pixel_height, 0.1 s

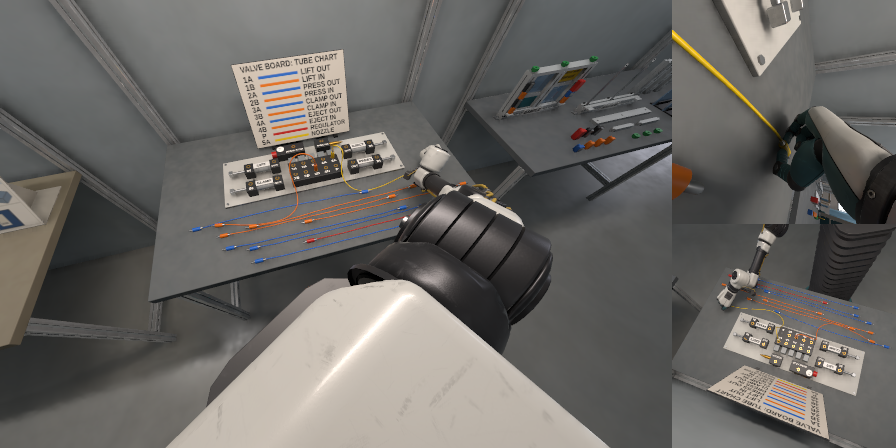R 402 692 670, 59 79 14, -23 0 97, 3, tips 18 34 106, 18 58 107, 7 44 64, -10 43 57, -22 41 52. Base. Head -45 60. Camera 695, 0 87 50, 100 0 0

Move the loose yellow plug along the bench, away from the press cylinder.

R434166004500500500497t500503498i501497498m500500500r500500500l500500500 B500500500
